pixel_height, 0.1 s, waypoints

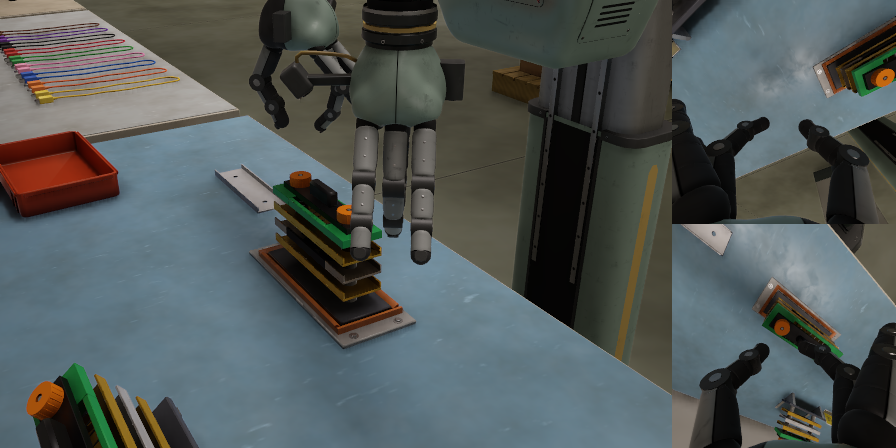R -46 281 858, 0 100 -1, 95 0 -31, 33, tips 0 -26 145, 23 102 130, 0 24 146, -23 102 130. L 48 280 596, 0 100 -1, 10 1 99, 33, tips 0 27 145, 23 -103 129, 0 -25 147, -23 -100 132. Base. Camera 488, -1 45 90, 100 1 0

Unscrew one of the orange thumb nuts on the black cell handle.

R300117206500500500501t500500500i500502499m500500500r500502499 L393209207500499500501t500499501i500500500m500500499r500496496 B500500500
